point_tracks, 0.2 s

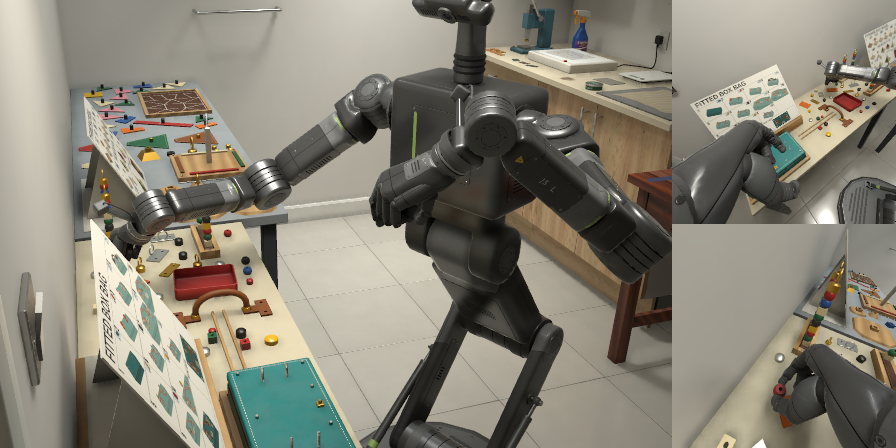R -506 106 1655, -37 90 22, -41 -37 83, 7, tips 16 30 124, 16 60 125, 7 44 69, -10 41 61, -21 40 55. L 99 -8 1133, -1 68 73, 100 -4 5, 29, tips 15 -16 124, 15 -78 125, 6 -44 74, -10 -41 66, -22 -39 59. Base. Camera 826, 1 -91 -41
0: (126.0, 221.8, 1.628)
1: (110.6, 272.6, 1.644)
2: (108.7, 267.5, 1.666)
3: (0.016, 0.030, 0.124)
4: (0.016, 0.060, 0.125)
5: (0.007, 0.044, 0.069)
6: (-0.010, 0.041, 0.061)
7: (-0.021, 0.040, 0.055)
10: (405.9, 159.7, 1.046)
11: (415.5, 217.1, 1.135)
12: (383.6, 218.3, 1.132)
13: (0.015, -0.016, 0.124)
14: (0.015, -0.078, 0.125)
15: (0.006, -0.044, 0.074)
16: (-0.010, -0.041, 0.066)
17: (-0.022, -0.039, 0.059)
base: (0.000, 0.000, 0.000)

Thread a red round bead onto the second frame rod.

0: (135.6, 205.8, 1.657)
1: (121.4, 256.2, 1.671)
2: (118.8, 252.9, 1.687)
3: (0.017, 0.043, 0.120)
4: (0.018, 0.047, 0.121)
5: (0.007, 0.044, 0.066)
6: (-0.010, 0.041, 0.059)
7: (-0.021, 0.040, 0.054)
10: (405.6, 159.5, 1.046)
11: (415.3, 217.0, 1.135)
12: (383.3, 218.3, 1.132)
14: (0.015, -0.077, 0.125)
15: (0.006, -0.043, 0.074)
16: (-0.010, -0.041, 0.065)
17: (-0.021, -0.039, 0.059)
